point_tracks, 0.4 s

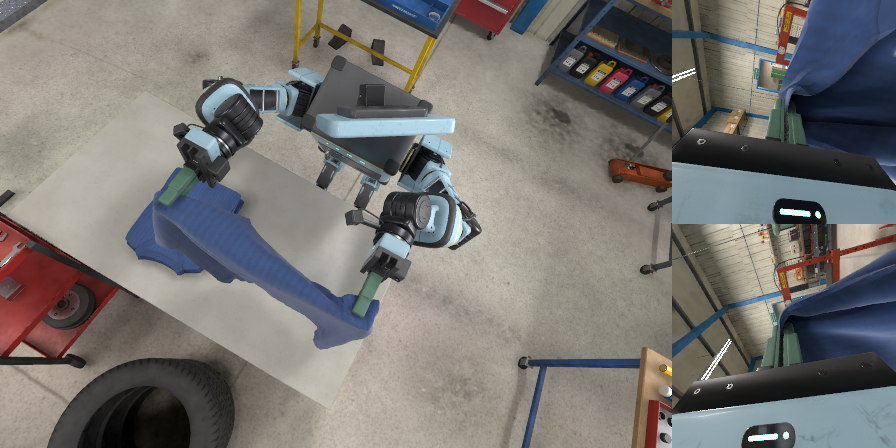R -287 -42 575, -47 80 -38, -13 36 92, 3. L 39 140 551, -46 80 -39, -15 37 92, 3. Base. Camera 2043, 15 -38 -91
0: (210.8, 149.4, 0.621)
1: (166.1, 196.0, 0.565)
2: (170.4, 201.7, 0.586)
10: (387.7, 247.5, 0.598)
11: (357.3, 308.4, 0.561)
12: (360.3, 306.6, 0.541)
base: (0.000, 0.000, 0.000)

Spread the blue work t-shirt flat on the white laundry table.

0: (196.3, 177.1, 0.620)
1: (148.6, 224.4, 0.557)
2: (153.5, 230.1, 0.579)
10: (373.6, 277.1, 0.598)
11: (343.3, 340.1, 0.553)
12: (345.8, 338.9, 0.535)
